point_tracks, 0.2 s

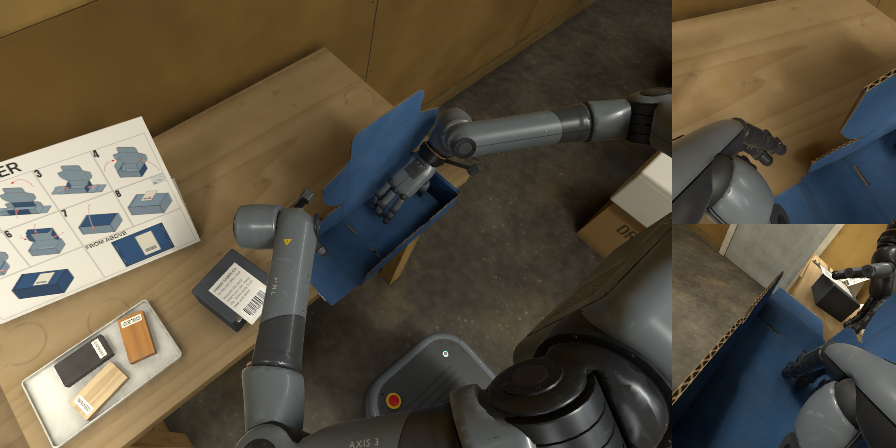R 161 -49 1031, -9 47 88, -81 48 -34, 96, tips 17 -13 121, 29 106 123, 6 109 124, -18 107 121. L -60 28 899, 57 44 70, 53 46 -72, 96, tips 17 13 122, 29 -106 123, 6 -107 125, -18 -107 121. Base. Camera 1694, 5 -47 -88
0: (413.9, 174.7, 0.926)
1: (419.1, 192.2, 1.051)
2: (383.0, 214.3, 1.011)
3: (0.017, -0.013, 0.121)
4: (0.029, 0.106, 0.123)
5: (0.006, 0.109, 0.124)
6: (-0.018, 0.107, 0.121)
10: (268.2, 210.4, 0.816)
11: (320.4, 250.1, 0.858)
12: (294.0, 223.8, 0.941)
13: (0.017, 0.013, 0.122)
14: (0.029, -0.106, 0.123)
15: (0.006, -0.107, 0.125)
16: (-0.018, -0.107, 0.121)
base: (0.000, 0.000, 0.000)

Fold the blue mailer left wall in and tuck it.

0: (413.1, 177.5, 0.935)
1: (418.1, 195.3, 1.058)
2: (384.3, 216.1, 1.021)
3: (0.018, -0.006, 0.123)
5: (0.006, 0.103, 0.126)
6: (-0.018, 0.106, 0.121)
10: (284.0, 207.3, 0.828)
11: (335.0, 246.0, 0.871)
12: (307.9, 219.9, 0.954)
14: (0.030, -0.106, 0.123)
15: (0.006, -0.108, 0.125)
